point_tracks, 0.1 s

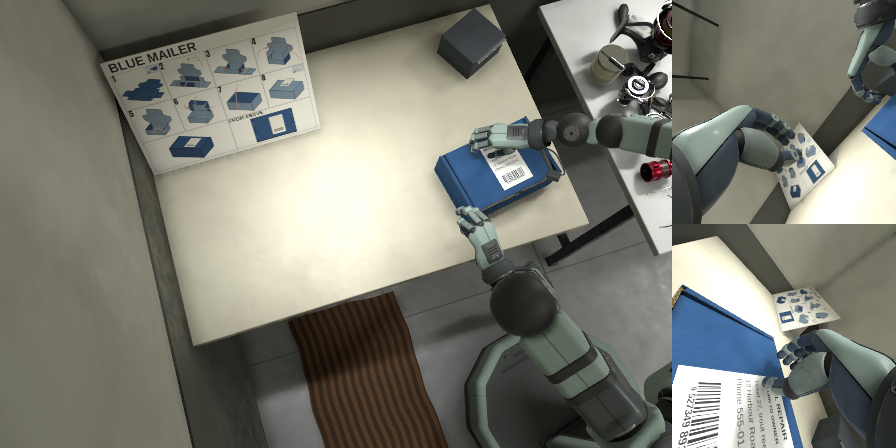R 333 -162 1284, -33 21 92, -93 -24 -28, 31, tips 15 19 104, 18 63 105, 3 64 105, -11 64 102. L 259 -13 1157, -46 -50 74, 19 75 63, 14, tips 13 -26 105, 20 -52 105, 6 -53 105, -8 -34 55. Base. Camera 1291, -1 -28 -96
0: (515.8, 131.7, 1.173)
1: (492.6, 154.0, 1.291)
2: (473.0, 147.8, 1.277)
3: (0.015, 0.019, 0.104)
4: (0.018, 0.063, 0.105)
5: (0.003, 0.064, 0.105)
6: (-0.011, 0.064, 0.102)
10: (502.4, 248.0, 1.068)
11: (462.9, 223.1, 1.167)
12: (462.0, 210.2, 1.146)
13: (0.013, -0.026, 0.105)
14: (0.020, -0.052, 0.105)
15: (0.006, -0.053, 0.105)
16: (-0.008, -0.034, 0.055)
base: (0.000, 0.000, 0.000)

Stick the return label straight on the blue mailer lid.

0: (516.4, 134.2, 1.178)
1: (494.1, 156.6, 1.296)
2: (473.0, 150.0, 1.281)
3: (0.013, 0.015, 0.105)
5: (0.003, 0.063, 0.106)
10: (502.7, 248.1, 1.069)
11: (463.1, 223.2, 1.168)
12: (462.2, 210.4, 1.146)
13: (0.012, -0.025, 0.105)
base: (0.000, 0.000, -0.001)
